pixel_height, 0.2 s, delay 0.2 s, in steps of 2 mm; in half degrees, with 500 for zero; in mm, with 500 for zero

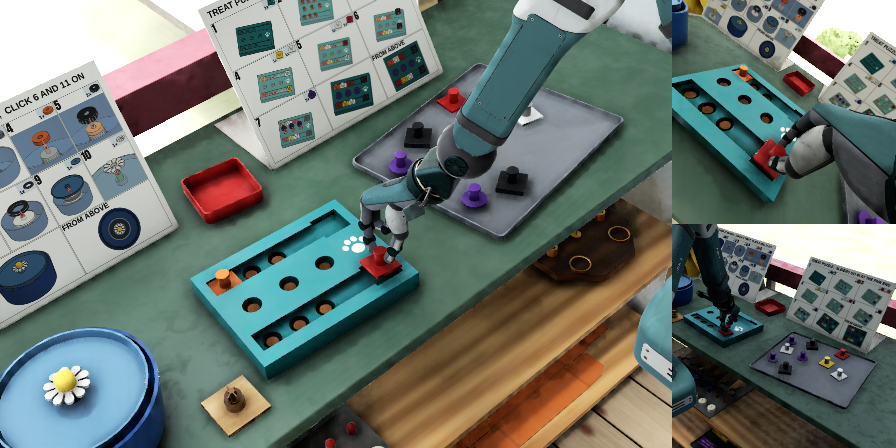R -17 895 888, -14 97 -19, -71 4 71, 7, tips 15 32 124, 16 63 125, 7 44 68. Camera 1785, -6 68 73, 100 9 0

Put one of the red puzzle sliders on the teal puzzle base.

R381252442500500500493t500505499i500496499m500500500
